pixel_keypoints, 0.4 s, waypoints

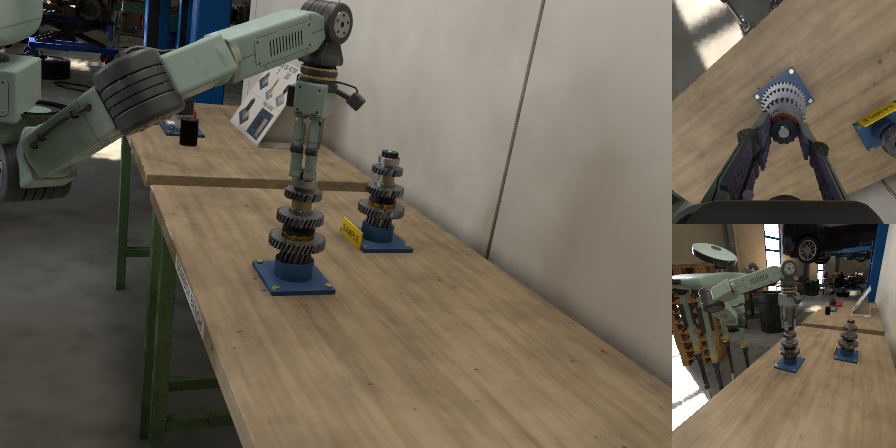R -51 -102 1204, -14 94 30, 26 -26 93, 34. Base. Camera 496, 14 -94 -30

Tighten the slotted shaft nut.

R479311500458411515482413485 B500500500
